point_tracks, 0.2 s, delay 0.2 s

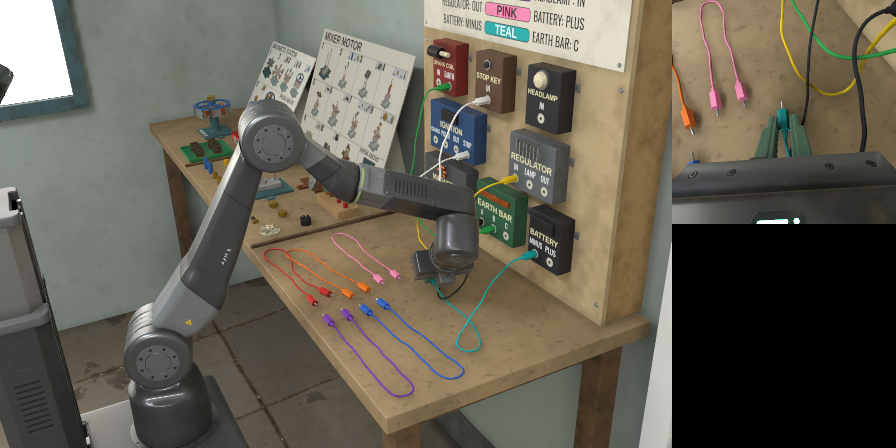R 198 108 1433, -7 35 93, 99 -12 12, 13. Base. Camera 1541, -6 -91 -42
0: (443.6, 257.8, 1.321)
1: (423.4, 276.5, 1.431)
2: (439.1, 274.4, 1.435)
base: (0.000, 0.000, 0.000)

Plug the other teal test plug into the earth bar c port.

0: (436.9, 236.9, 1.271)
1: (434.9, 256.0, 1.384)
2: (445.2, 256.4, 1.380)
